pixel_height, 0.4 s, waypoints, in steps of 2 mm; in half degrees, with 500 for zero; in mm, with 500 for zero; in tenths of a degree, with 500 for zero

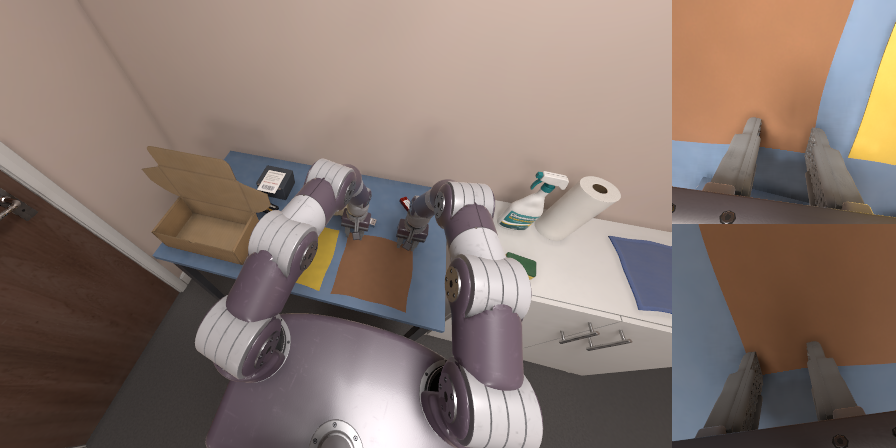R 257 820 469, 0 100 -1, -97 0 25, 40. L 69 819 515, 0 100 1, -97 0 25, 40. Base. Camera 1634, 0 82 57, 100 0 0

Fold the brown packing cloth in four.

R405245405500500500500 L353234406 B500500500
